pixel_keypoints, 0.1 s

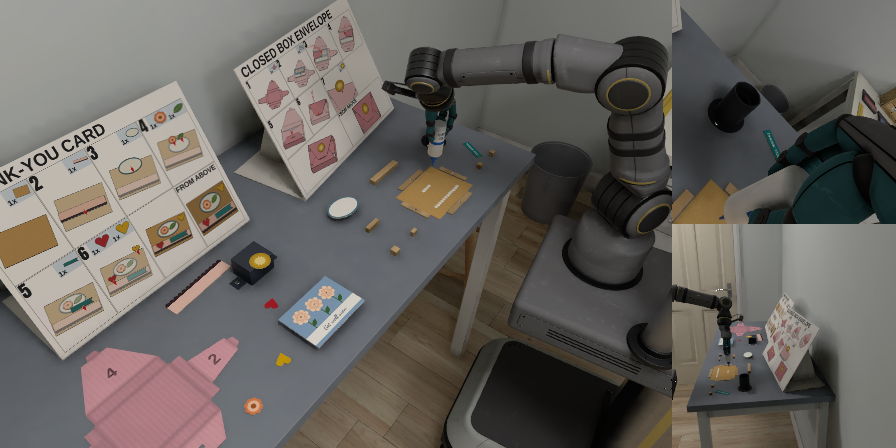R 208 -188 1129, 0 72 69, 62 -54 57, 24, tips 13 20 104, 18 57 105, 3 57 105. Base. Camera 765, 0 -73 -69

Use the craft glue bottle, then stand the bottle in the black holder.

R610237514599323517607314509t500507499i500496499m501498500 B500500500
